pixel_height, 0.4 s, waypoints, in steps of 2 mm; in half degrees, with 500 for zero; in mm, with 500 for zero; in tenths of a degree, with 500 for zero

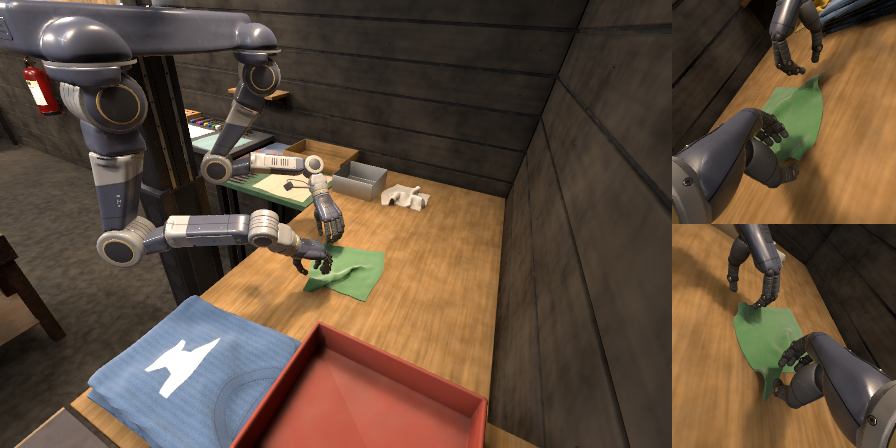R -42 597 654, 7 100 5, 84 -9 54, 26, tips 16 31 121, 20 67 124, 4 78 124, -13 74 122, -28 76 109. L -7 613 840, 4 100 -8, -49 9 87, 46, tips 15 -17 124, 21 -77 125, 4 -77 126, -13 -78 122, -28 -80 109. Base. Camera 1469, 3 55 83, 100 -5 0

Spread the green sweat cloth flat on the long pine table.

R312258468499555504520t498485503i501510502m500499501r500504500l500503500 L341215466503475502501t500500500i500500500m500500500r500500500l500500500 B500500500
